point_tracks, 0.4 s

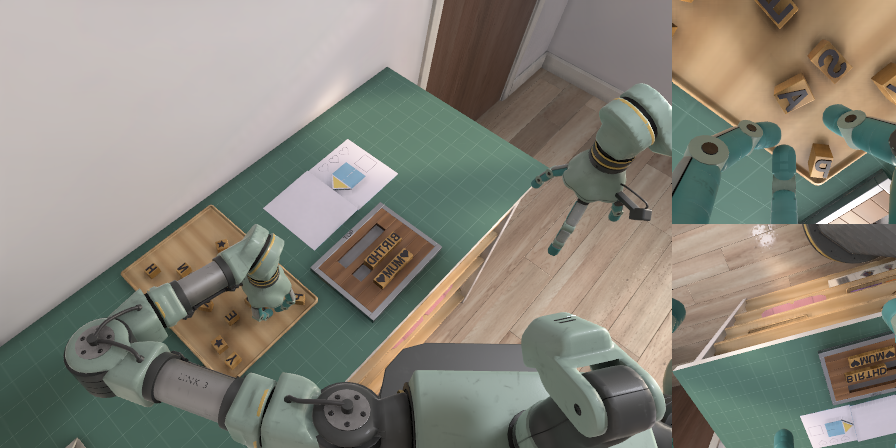R 414 -17 894, -1 54 84, -100 -2 0, 142, tips 0 -82 147, 71 41 147, -71 41 147. L -136 175 1059, -1 54 84, -50 -73 46, 26, tips 0 40 147, 10 -6 147, -10 -6 147. Base. Camera 1046, 1 -54 -84
0: (597.9, 170.9, 0.793)
1: (613.2, 214.2, 0.894)
2: (522.2, 212.7, 0.894)
3: (0.000, -0.082, 0.147)
4: (0.071, 0.041, 0.147)
5: (-0.071, 0.041, 0.147)
10: (264.5, 280.7, 0.958)
11: (266.0, 297.2, 1.070)
12: (275.6, 314.7, 1.048)
13: (0.000, 0.040, 0.147)
14: (0.010, -0.006, 0.147)
15: (-0.010, -0.006, 0.147)
base: (0.000, 0.000, 0.000)

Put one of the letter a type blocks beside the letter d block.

0: (597.9, 170.8, 0.794)
1: (613.2, 214.0, 0.894)
2: (522.2, 212.5, 0.894)
10: (256.7, 284.8, 0.958)
11: (259.3, 300.7, 1.070)
12: (268.4, 318.4, 1.048)
13: (0.000, 0.040, 0.146)
14: (0.009, -0.005, 0.147)
